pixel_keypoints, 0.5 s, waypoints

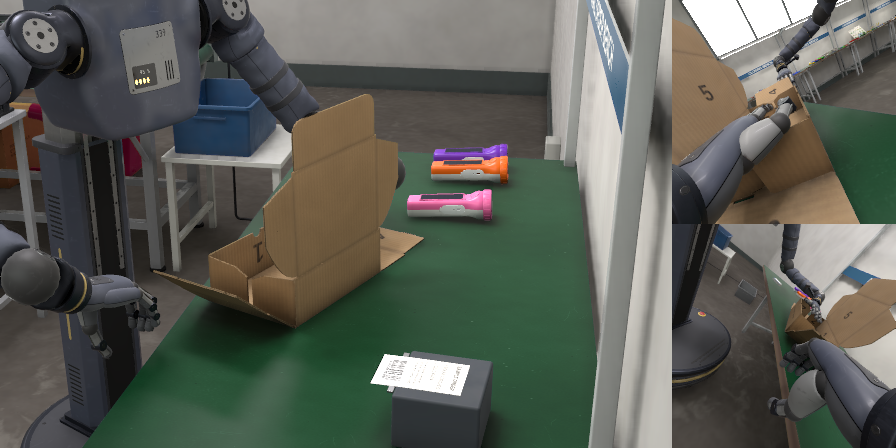R -318 165 1443, 17 81 56, 53 -56 64, 50, tips 15 14 124, 21 79 125, 4 80 125, -12 80 122, -28 82 110. L -39 60 1744, -41 91 3, 40 15 91, 44, tips 65 -90 64, 27 -143 97, 4 -154 102, -17 -145 97, -39 -125 83. Base. Camera 1478, -1 -93 -37

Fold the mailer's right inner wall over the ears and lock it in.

R305570504319684507347635505t500500500i500500500m500500501r500500500l500501500 L506469503483561506469555502t499502505i500500500m500500500r500500500l500500500 B500500500
